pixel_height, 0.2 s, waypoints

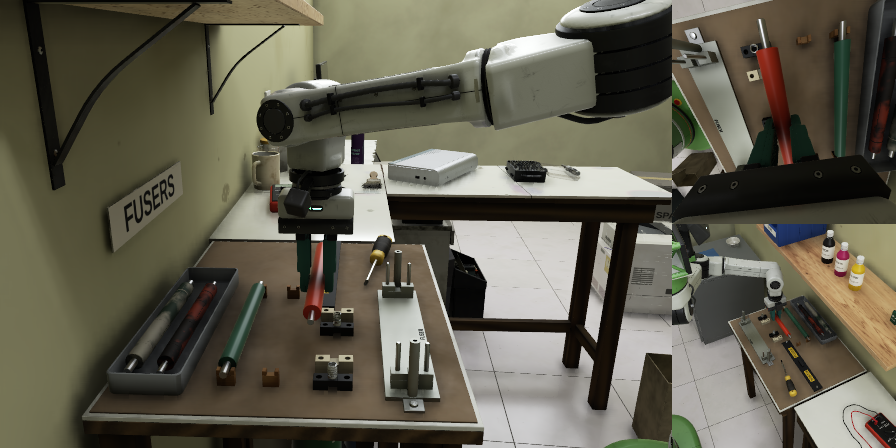R -25 302 695, 0 100 0, -100 0 3, 21. Base. Camera 398, 0 31 95, 100 0 0

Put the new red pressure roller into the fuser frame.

R353279095500500499479 B500500500
